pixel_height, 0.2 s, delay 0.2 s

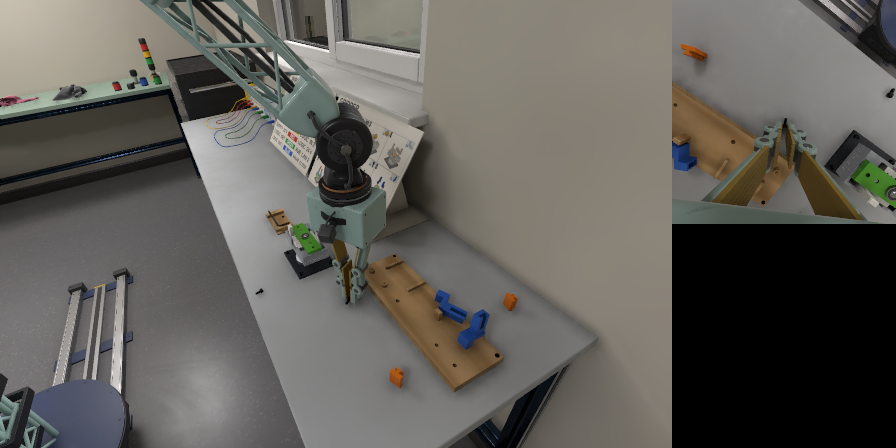R -9 530 496, -1 100 0, -81 0 59, 9. Base. Camera 557, -5 58 81, 100 8 0

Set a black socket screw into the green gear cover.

R350269083500500500491 B500500500
